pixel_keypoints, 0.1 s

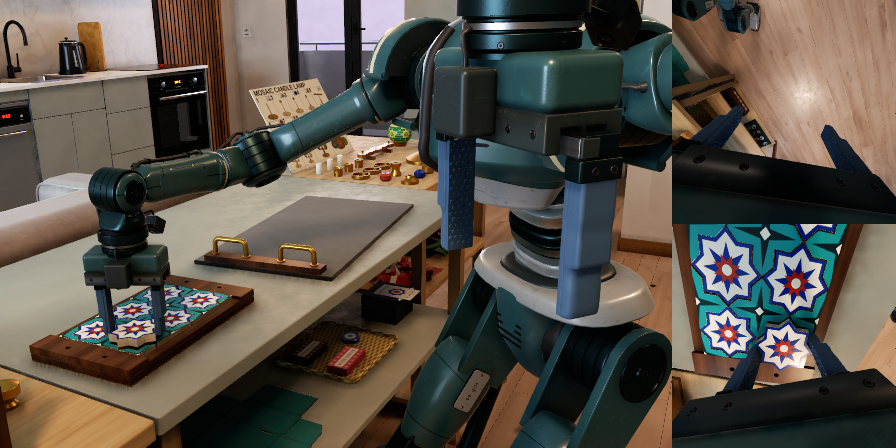R -300 151 1012, 2 96 30, 100 -1 -6, 66. L 104 20 406, 3 96 29, 36 26 -89, 110. Base. Camera 479, -3 -96 -29

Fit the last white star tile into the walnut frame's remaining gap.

R291538501274651501327651501 L681241500 B500500500
